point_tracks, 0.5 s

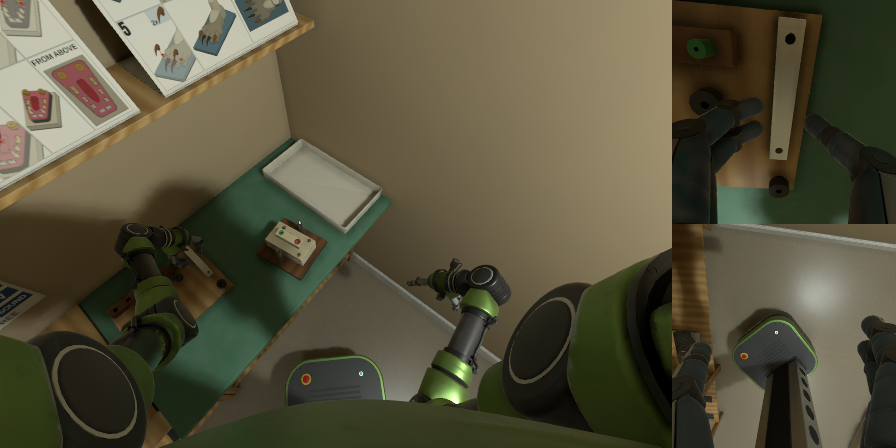R 303 218 873, 3 45 89, 89 40 -23, 126, tips 0 -75 146, 12 74 147, -12 74 147. L -506 111 985, 0 50 86, 66 -65 38, 36, tips 0 27 145, 12 -26 146, -12 -26 146. Base. Camera 970, 0 -51 -86
0: (444.5, 282.7, 0.766)
1: (410.1, 282.5, 0.890)
2: (455.5, 303.7, 0.856)
3: (0.000, -0.075, 0.146)
4: (0.012, 0.074, 0.147)
5: (-0.012, 0.074, 0.147)
10: (174.1, 239.2, 0.881)
11: (197.7, 249.3, 0.995)
12: (184.2, 260.2, 0.974)
13: (0.000, 0.027, 0.145)
14: (0.012, -0.026, 0.146)
15: (-0.012, -0.026, 0.146)
base: (0.000, 0.000, 0.000)

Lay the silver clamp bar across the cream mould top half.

0: (444.6, 282.8, 0.766)
1: (410.1, 282.5, 0.890)
2: (455.6, 303.8, 0.856)
10: (179.1, 244.1, 0.910)
11: (200.5, 254.5, 1.022)
12: (189.4, 263.4, 1.004)
13: (0.000, 0.023, 0.145)
14: (0.012, -0.022, 0.147)
15: (-0.012, -0.023, 0.147)
